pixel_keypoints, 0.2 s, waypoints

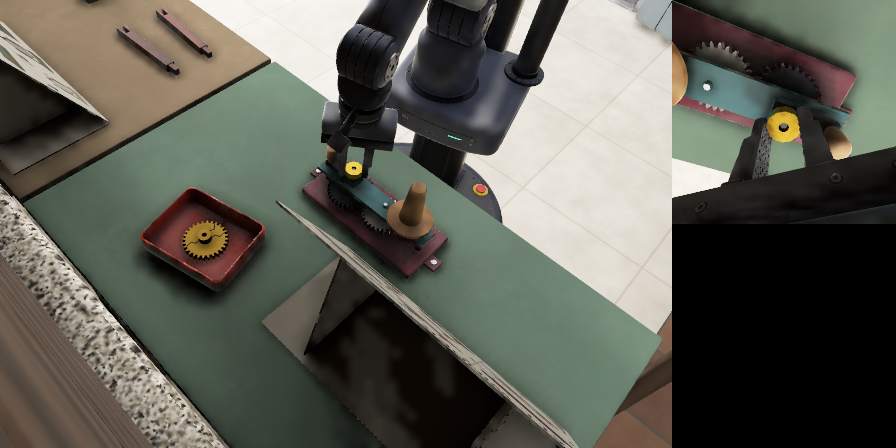R 30 -94 903, -6 58 81, -99 -13 2, 27. Base. Camera 761, 6 -58 -81

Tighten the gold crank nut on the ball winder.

R523336499529420497505411501 B500500500
